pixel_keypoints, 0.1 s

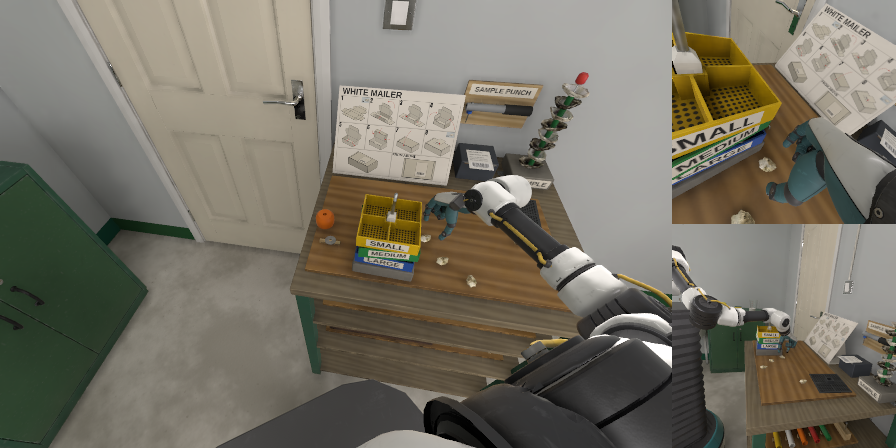R 268 5 820, -18 71 68, -36 -69 63, 39, tips 15 10 124, 15 83 126, 6 43 74, -10 40 66, -22 39 59. Base. Head -24 49. Camera 694, 0 -65 -76

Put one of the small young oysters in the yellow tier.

R612455513598516515588497509t500506500i500496500m500500500r500500499l501499499 B500500500
